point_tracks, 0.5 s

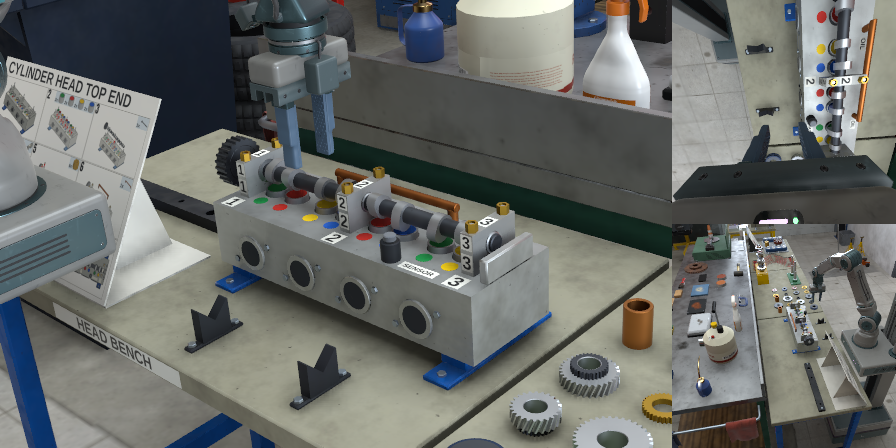R -31 -85 1209, 9 90 43, 70 -36 61, 40. Base. Camera 712, -9 -90 -43
0: (296.8, 47.1, 1.157)
1: (288.6, 157.5, 1.190)
2: (326.5, 140.7, 1.227)
base: (0.000, 0.000, 0.000)

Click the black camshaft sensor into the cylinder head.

done
